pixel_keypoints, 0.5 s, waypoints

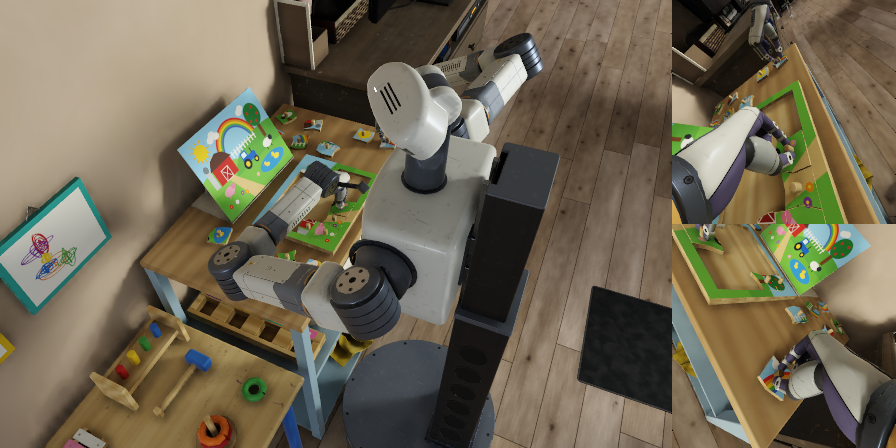R 164 -272 1700, 1 68 74, -100 7 -6, 2, tips 15 34 125, 16 58 126, 6 44 74, -10 40 66, -22 39 60. L 16 -59 1505, 6 64 77, -26 75 -61, 1, tips 15 -36 124, 16 -59 126, 7 -45 63, -10 -43 56, -22 -42 51. Base. Camera 1108, -5 -67 -74

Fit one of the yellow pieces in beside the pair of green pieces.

R553317490552365491548364491t501511496i502490496m500500495r500500495l502501495 L500416490502467489505456492t501506500i500495500m500500502r500501502l500501501 B500500500
